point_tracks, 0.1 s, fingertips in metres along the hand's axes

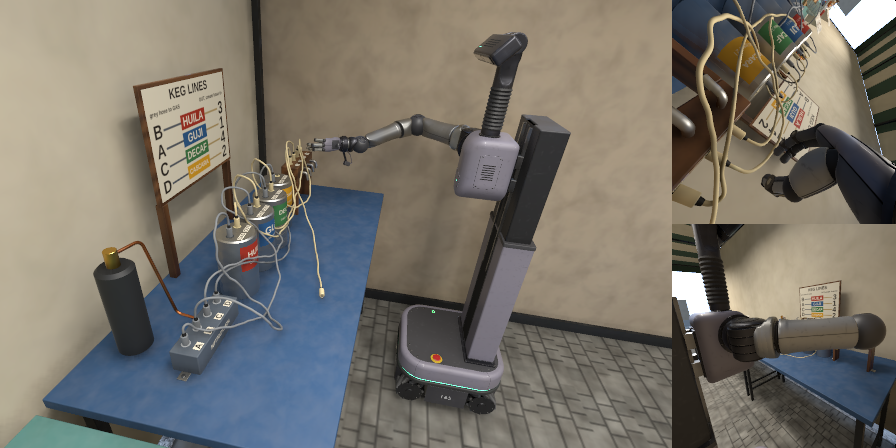R -100 -315 1477, -93 -15 34, -36 25 -90, 25, tips 13 20 104, 20 58 105, 5 58 105, -8 34 56. Base. Camera 726, 5 -87 -48
0: (338.0, 147.2, 1.437)
1: (312.6, 144.5, 1.497)
2: (307.8, 145.2, 1.457)
3 thumb: (0.013, 0.020, 0.104)
4 index: (0.020, 0.058, 0.105)
5 middle: (0.005, 0.058, 0.105)
6 ring: (-0.008, 0.034, 0.056)
base: (0.000, 0.000, 0.000)

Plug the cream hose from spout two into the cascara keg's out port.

0: (338.3, 146.8, 1.436)
1: (312.8, 144.3, 1.496)
2: (308.2, 144.9, 1.457)
6 ring: (-0.008, 0.033, 0.055)
